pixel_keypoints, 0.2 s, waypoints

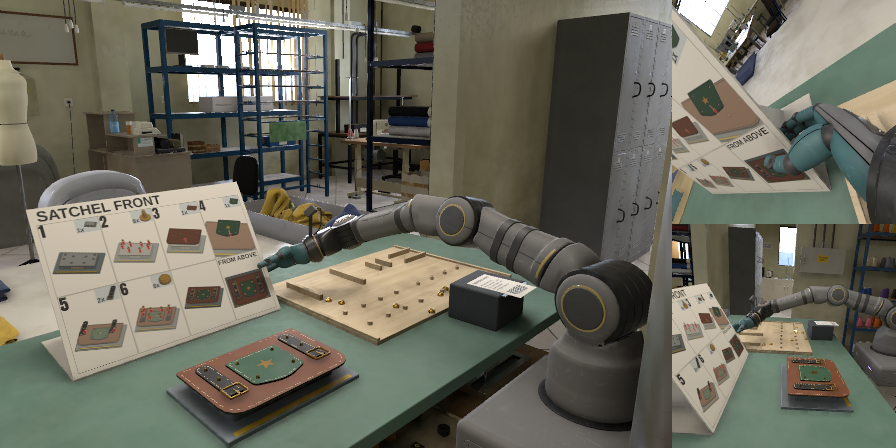R -170 95 1121, -73 29 -62, -53 33 78, 31, tips 13 17 104, 18 61 105, 3 61 105. Base. Camera 450, -1 -97 -24

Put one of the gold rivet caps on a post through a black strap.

R469534506432555505422565510t500499500i500499500m500500500 B500501500
